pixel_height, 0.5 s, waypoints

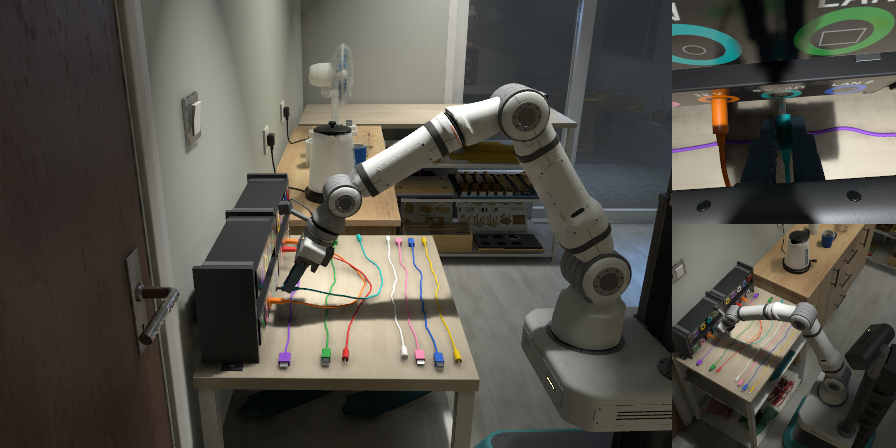R -102 564 1118, -50 87 1, 2 0 100, 11. Base. Camera 624, 0 36 93, 100 1 0

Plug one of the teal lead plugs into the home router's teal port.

R285284059500501500489
